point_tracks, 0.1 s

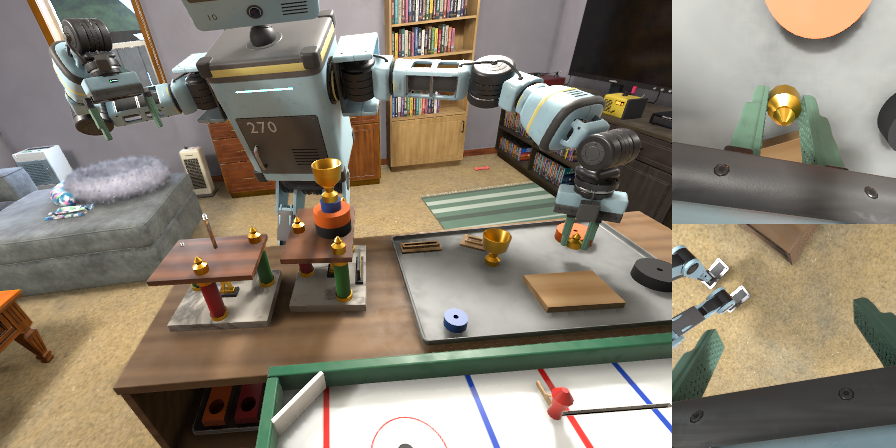R -500 -237 793, 28 90 34, -66 44 -61, 110. L 527 39 705, 10 85 52, 82 22 -52, 26. Base. Camera 1301, -10 -85 -52
0: (107.7, 76.5, 0.752)
1: (159.3, 121.0, 0.833)
2: (104.5, 134.7, 0.753)
10: (591.3, 191.4, 0.644)
11: (587.0, 243.2, 0.693)
12: (561.6, 237.9, 0.717)
base: (0.000, 0.000, 0.000)

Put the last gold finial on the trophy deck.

0: (107.5, 76.5, 0.751)
1: (159.2, 121.0, 0.832)
2: (104.3, 134.7, 0.753)
10: (573.2, 185.9, 0.625)
11: (569.4, 238.8, 0.677)
12: (545.2, 234.9, 0.697)
